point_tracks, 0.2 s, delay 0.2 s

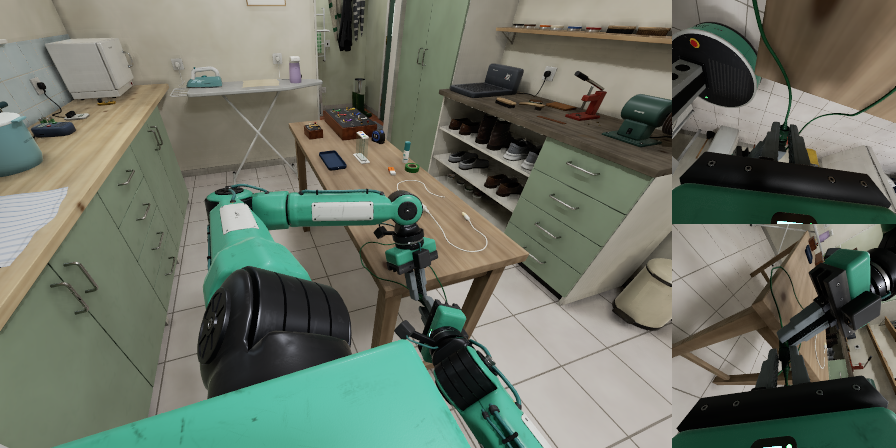R 203 184 642, 2 -26 97, 24 -94 -25, 17. L 194 162 674, 22 95 22, 88 -29 37, 13. Camera 566, 0 -80 -60
0: (444.2, 339.6, 0.526)
1: (422.8, 312.1, 0.647)
2: (428.1, 297.6, 0.638)
10: (408.8, 244.1, 0.648)
11: (422.5, 289.0, 0.680)
12: (411.6, 294.3, 0.668)

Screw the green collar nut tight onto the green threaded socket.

0: (463.6, 313.6, 0.528)
1: (422.2, 306.3, 0.640)
2: (432.8, 298.2, 0.648)
10: (408.8, 244.5, 0.648)
11: (420.1, 290.5, 0.678)
12: (413.5, 293.7, 0.671)
